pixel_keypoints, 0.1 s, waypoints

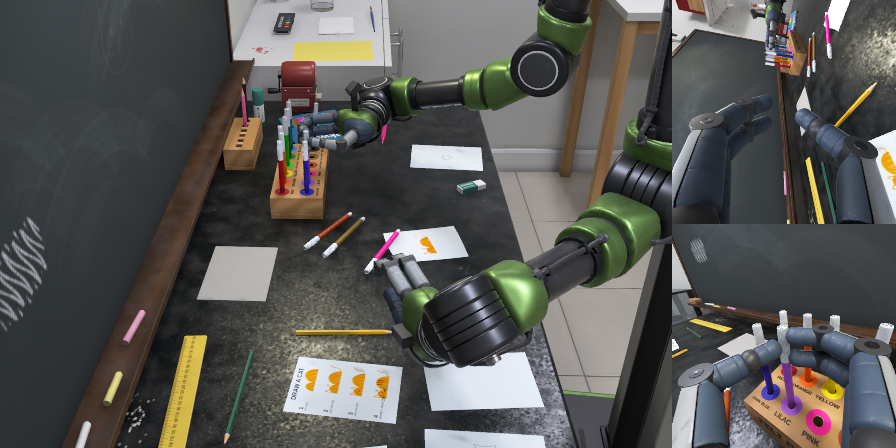R -57 -150 1355, -83 31 -46, -56 -44 71, 4, tips 0 -10 129, 12 10 130, -12 11 130. L 71 78 976, -33 -37 87, 13 89 43, 22, tips 0 20 146, 12 -19 147, -12 -18 146. Base. Camera 734, -2 -84 -54

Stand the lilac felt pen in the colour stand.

R521353501470382503464376500t500502499i500498499m500498499 L593655500554605499551569501t500499500i500500500m500500500 B500501500
